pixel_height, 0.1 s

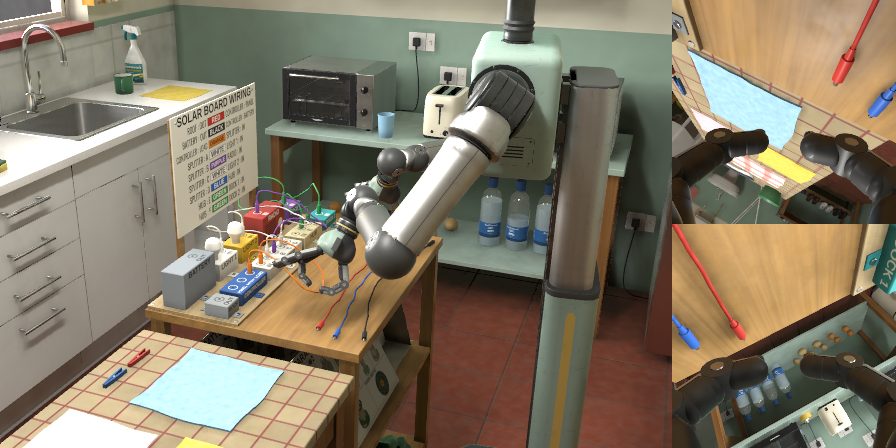R 132 839 2182, -8 81 59, -81 -40 44, 20, tips 0 -20 129, 23 103 129, 0 18 130, -23 99 132. L -47 851 1700, -48 79 -38, 87 40 -27, 20, tips 0 20 129, 23 -102 129, 0 -18 131, -23 -103 129. Base. Camera 947, 0 37 93, 100 -1 0

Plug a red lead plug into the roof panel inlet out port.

R386217074496500491499t500500500i500500500m500500500r500504496 L313302060497499488499t500500500i500500500m500500499r500500500 B500500500
